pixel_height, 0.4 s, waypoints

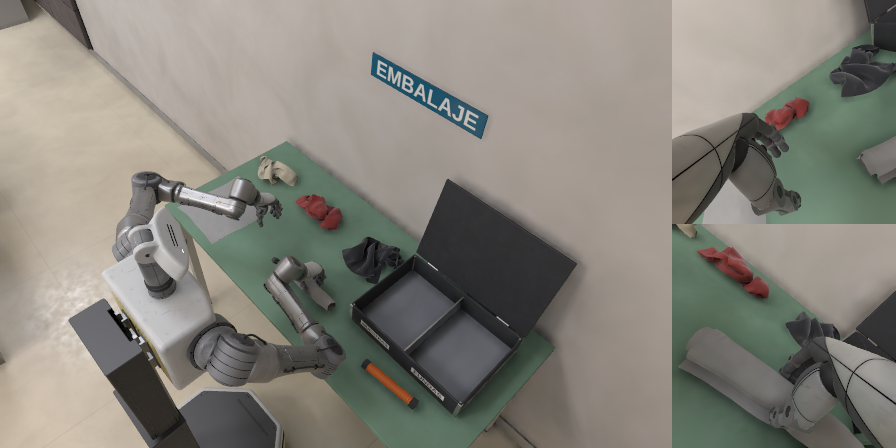R -62 1567 1096, 0 100 0, 74 0 67, 29, tips 14 23 135, 26 68 136, 6 68 135, -11 67 132. L -228 1419 1288, -6 100 -6, -67 -8 -74, 59, tips 12 -13 134, 25 -88 135, 7 -88 135, -12 -89 132. Base. Camera 1603, 2 75 67, 100 -2 0

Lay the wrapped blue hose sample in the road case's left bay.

R328263171506496505485t503530492i498484495m500492497r500494498 L268219184500500500501t500500500i500500500m500500500r500500500 B500500500
